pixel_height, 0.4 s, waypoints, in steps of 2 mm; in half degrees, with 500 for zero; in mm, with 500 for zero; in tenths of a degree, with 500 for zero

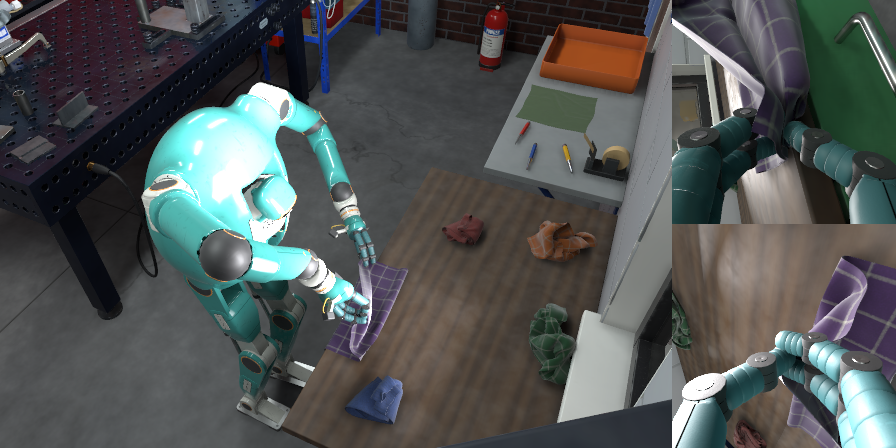R 17 1179 872, 59 81 -5, -79 58 16, 0, tips 0 0 141, 12 2 144, -12 4 146. L 41 1286 1145, 31 42 -85, -15 91 39, 0, tips 0 8 143, 12 -8 146, -12 -8 145. Base. Camera 2078, -3 70 71, 100 4 0

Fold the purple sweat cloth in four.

R364315450500500501500t500513492i500487493m500484492 L367261395500500500500t500483490i500515492m500514493
